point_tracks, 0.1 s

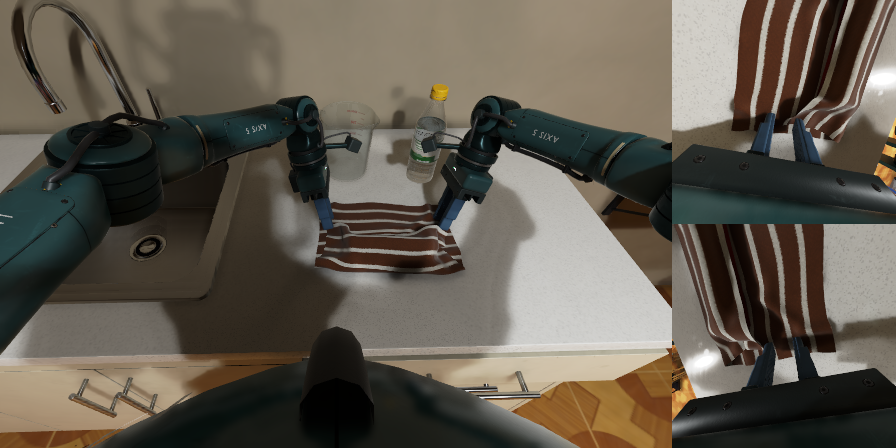R 215 -10 644, -25 81 53, 0 -55 84, 26. L -17 -11 646, 24 82 53, -1 54 -84, 26. Base. Head 0 48. Camera 1403, 0 -67 -74
0: (469.7, 164.1, 0.581)
1: (444.6, 224.2, 0.625)
2: (438.4, 212.0, 0.664)
10: (310.0, 163.3, 0.583)
11: (326.1, 223.6, 0.627)
12: (326.9, 211.6, 0.666)
base: (0.000, 0.000, 0.000)
head: (0.002, 0.838)

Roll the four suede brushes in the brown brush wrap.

0: (468.7, 162.9, 0.582)
1: (444.1, 222.8, 0.628)
2: (437.9, 210.5, 0.666)
10: (309.7, 162.3, 0.587)
11: (325.7, 222.4, 0.630)
12: (326.4, 210.5, 0.669)
head: (0.002, 0.836)
